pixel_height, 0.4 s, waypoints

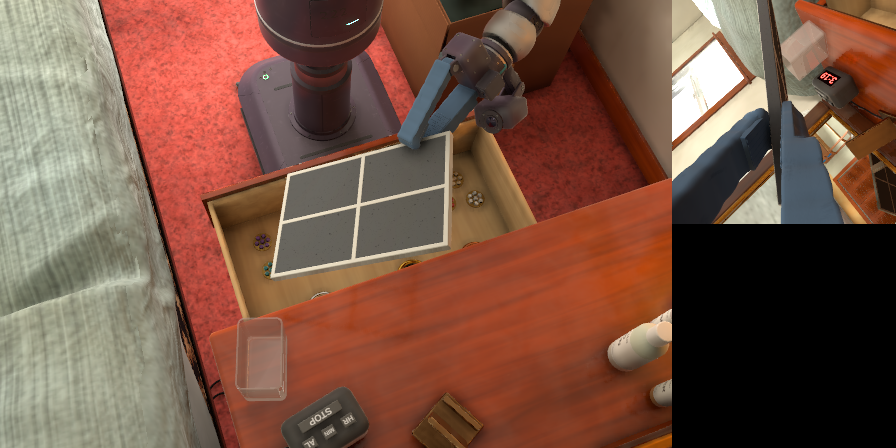R 120 972 526, -64 23 -73, 50 85 -17, 11. Camera 1364, 0 92 38, 100 0 0

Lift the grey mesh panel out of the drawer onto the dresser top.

R419170369520467532496
